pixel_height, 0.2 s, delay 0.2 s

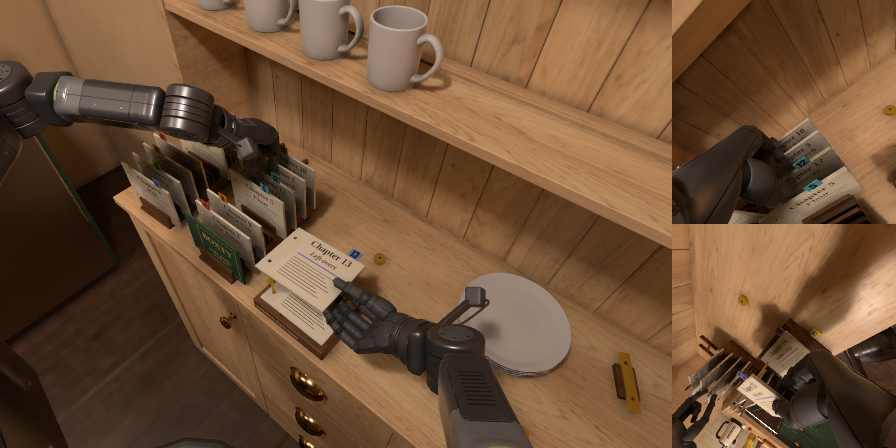R 26 579 363, -74 -8 67, 1 99 12, 1, tips 15 36 124, 21 51 125, 4 51 124, -12 49 122, -28 49 110. L -120 560 618, 6 100 7, -63 9 -77, 5, tips 15 -32 125, 16 -61 126, 7 -43 74, -10 -40 66, -22 -39 60. Base. Camera 726, 2 76 65, 100 -3 0

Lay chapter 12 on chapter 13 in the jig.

R339292133500500503499t499514495i499490496m500498499r501498499l500500500 L265173154500500500495t500494500i501506500m500500499r500500500l500500499 B500500500
